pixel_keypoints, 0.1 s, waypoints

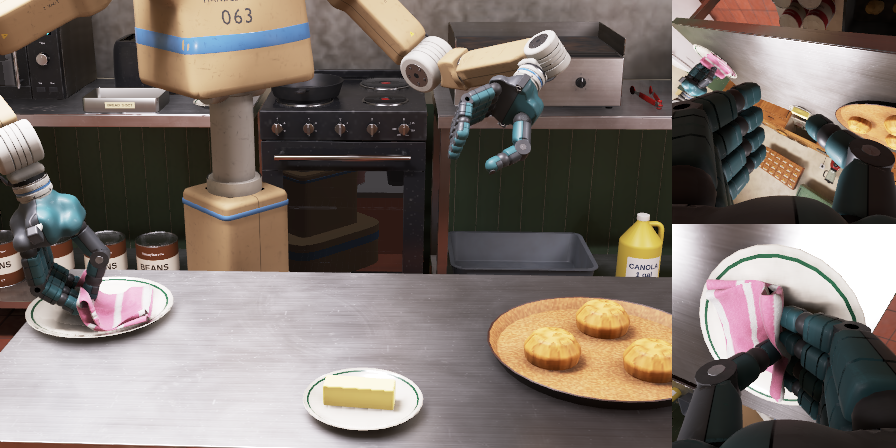R -437 112 1583, 29 89 36, -95 32 -2, 0, tips 0 -16 179, 43 5 183, 14 5 183, -14 5 183, -43 5 183. L 271 -142 1778, -58 75 -33, 81 56 -16, 51, tips 0 40 181, 43 -36 183, 14 -36 183, -14 -36 183, -43 -36 183. Camera 1592, -1 -94 -34

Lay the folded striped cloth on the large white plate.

R210505501242596499231602500t500521490i500492496m500492496r500492496l500492497 L672321500657404500623372500t500500500i500500500m500500500r500500500l500500500
